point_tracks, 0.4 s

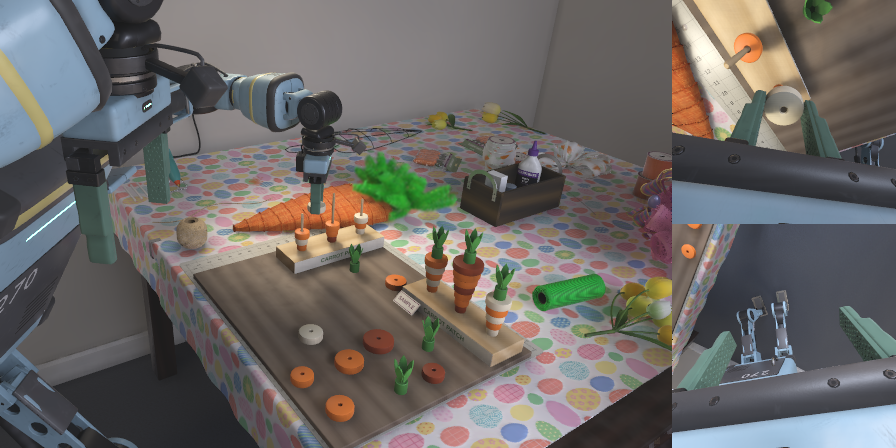R -187 -7 536, -5 89 46, -12 45 -88, 110. L -42 -44 1261, -4 89 46, -10 45 -89, 38. Base. Camera 704, 5 -89 -46
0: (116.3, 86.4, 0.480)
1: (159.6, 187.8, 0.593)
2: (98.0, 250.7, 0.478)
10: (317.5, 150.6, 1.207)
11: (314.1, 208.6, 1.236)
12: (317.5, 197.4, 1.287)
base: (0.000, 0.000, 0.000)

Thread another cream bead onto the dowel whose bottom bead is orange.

0: (116.9, 86.6, 0.480)
1: (160.0, 188.1, 0.593)
2: (98.6, 251.0, 0.478)
10: (313.8, 151.5, 1.209)
11: (310.4, 208.5, 1.242)
12: (313.5, 199.0, 1.286)
